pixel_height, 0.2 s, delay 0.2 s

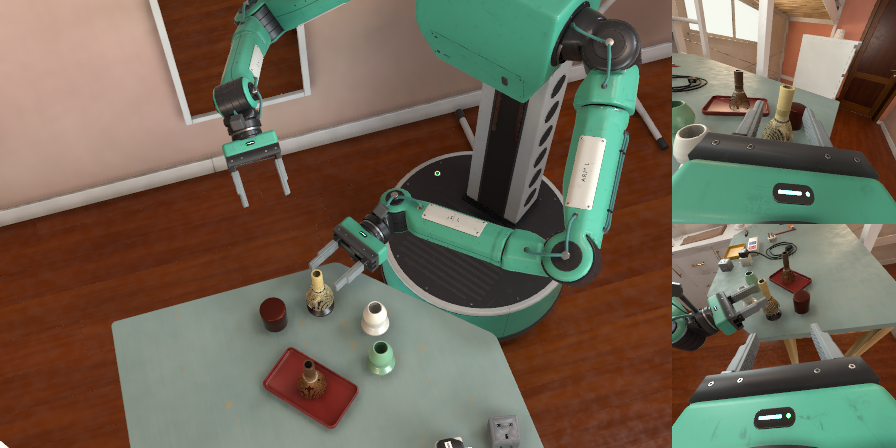R -207 1437 992, 28 49 -82, -95 0 -32, 77. L -85 1500 840, -71 0 -71, -71 1 71, 58. Camera 1599, -4 84 54, 100 4 0

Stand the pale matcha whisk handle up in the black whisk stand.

R265194163 L348241143500500500500
